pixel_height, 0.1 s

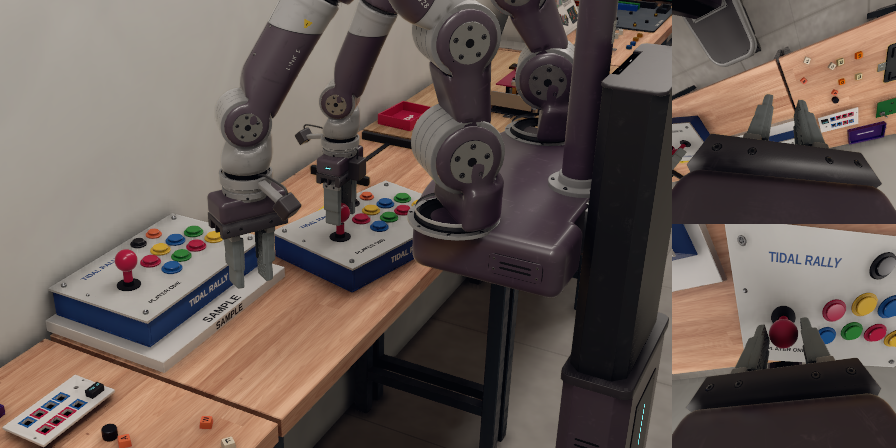R 2 782 1626, 0 100 0, 48 0 88, 45. L -121 644 1149, 0 100 0, -87 0 -50, 32. Base. Camera 893, 0 44 90, 100 1 0

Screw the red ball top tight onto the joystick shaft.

R340212110500523500486 L250272249 B500500500
